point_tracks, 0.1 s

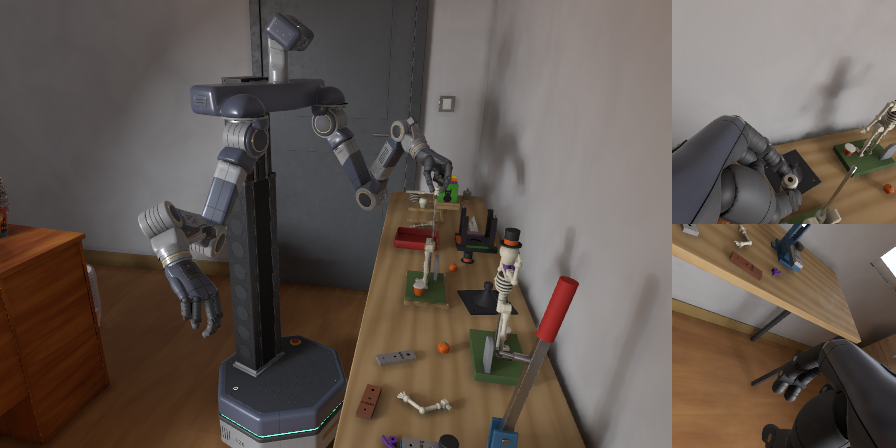R -276 212 951, -4 97 23, 78 17 -60, 30, tips 15 24 124, 24 69 125, 6 70 125, -10 40 66, -22 39 60. L 289 -102 1316, -16 91 -39, -97 -8 22, 3, tips 15 -35 124, 15 -62 125, 7 -45 63, -10 -43 56, -22 -42 51. Base. Camera 648, 1 -94 -35
0: (199.8, 270.2, 0.923)
1: (194.3, 321.6, 0.966)
2: (209.0, 329.0, 0.936)
3: (0.015, 0.024, 0.124)
4: (0.024, 0.069, 0.125)
5: (0.006, 0.070, 0.125)
6: (-0.010, 0.040, 0.066)
7: (-0.022, 0.039, 0.060)
10: (439.0, 152.1, 1.363)
11: (431.8, 187.2, 1.319)
12: (440.0, 187.8, 1.314)
13: (0.015, -0.035, 0.124)
14: (0.015, -0.062, 0.125)
15: (0.007, -0.045, 0.063)
16: (-0.010, -0.043, 0.056)
17: (-0.022, -0.042, 0.051)
base: (0.000, 0.000, 0.000)

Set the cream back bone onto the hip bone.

0: (199.9, 270.1, 0.924)
1: (194.4, 321.4, 0.966)
2: (209.1, 328.8, 0.936)
6: (-0.010, 0.040, 0.065)
7: (-0.021, 0.039, 0.059)
10: (438.1, 146.7, 1.314)
11: (432.5, 183.2, 1.269)
12: (439.9, 183.5, 1.265)
13: (0.015, -0.043, 0.122)
14: (0.016, -0.054, 0.123)
16: (-0.011, -0.044, 0.055)
